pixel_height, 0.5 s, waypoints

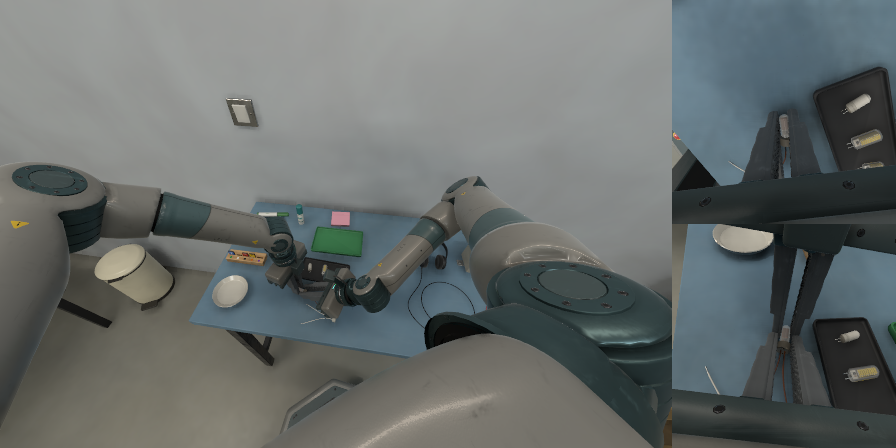R -94 668 317, -68 65 32, 42 -1 91, 16. L -123 674 332, 8 100 -4, 43 0 90, 11. Camera 695, 0 74 67, 100 0 0

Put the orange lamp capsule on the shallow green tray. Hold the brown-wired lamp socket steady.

R305289036500500500492 L289282032500500500495
